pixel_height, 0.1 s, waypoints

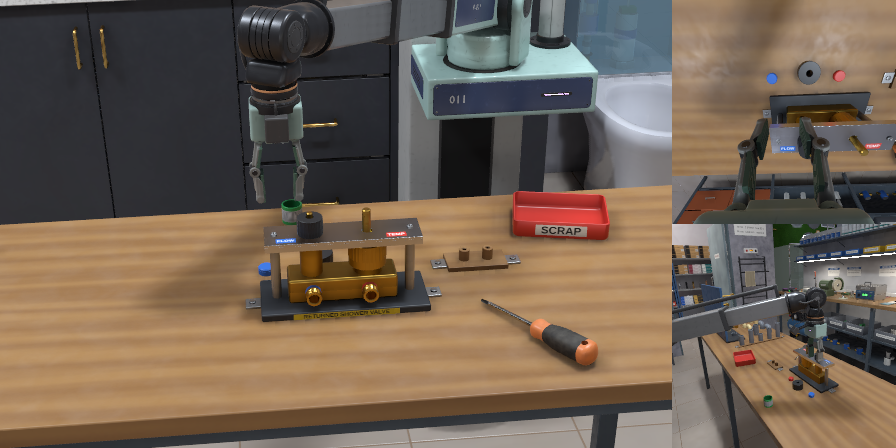R -95 642 1349, 0 100 0, 100 0 8, 40. Base. Camera 798, -1 46 89, 100 2 0

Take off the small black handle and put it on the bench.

R305187176500500500512 B500500500
